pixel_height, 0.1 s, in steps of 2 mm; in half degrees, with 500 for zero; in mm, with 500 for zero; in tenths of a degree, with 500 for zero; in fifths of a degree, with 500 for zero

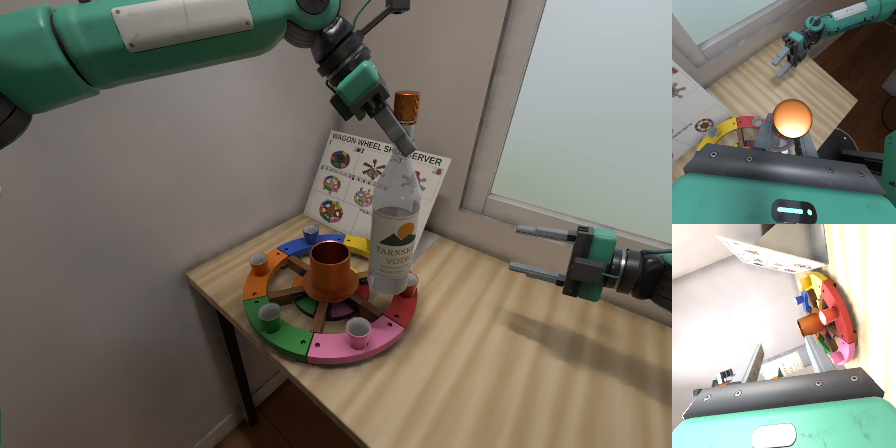R 334 335 451, -79 15 60, 1 97 -23, 62. L 98 134 439, 65 76 -5, -9 0 -100, 28. Base. Head 17 32. Camera 1344, 0 53 85, 100 0 0

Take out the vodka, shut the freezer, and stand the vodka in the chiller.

R520248505500500500500 L404139607500500500472 B501500500
